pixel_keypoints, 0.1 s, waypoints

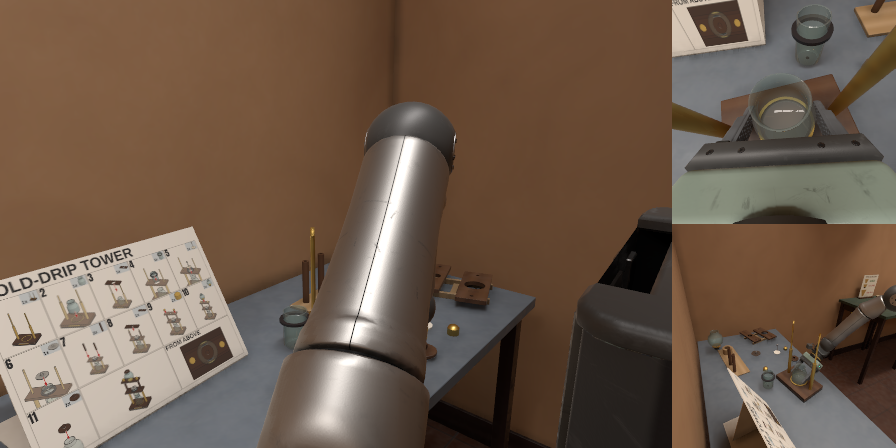R -8 252 942, -61 52 60, 60 -21 78, 82. Base. Camera 550, 0 -96 -27

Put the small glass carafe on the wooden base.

R535657499477710497511675503
